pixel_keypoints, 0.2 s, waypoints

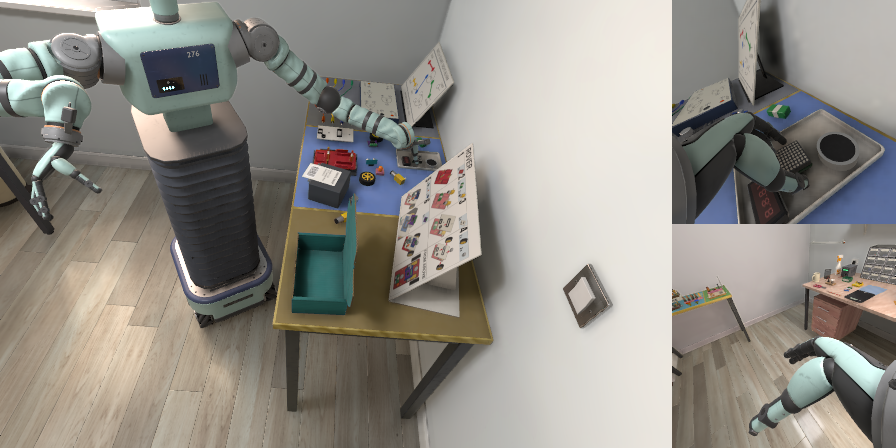R -519 -44 730, 49 85 21, -81 53 -26, 81, tips 13 -10 103, 18 89 104, 3 90 105. L 314 -260 1444, 38 66 65, -12 73 -67, 33, tips 12 -8 105, 12 -71 106, 5 -37 62. Base. Camera 1691, 9 -66 -74

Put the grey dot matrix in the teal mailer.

R197384500262446500211485500 L571360499579403502579394497t500500499i501500500m500500501 B500500500
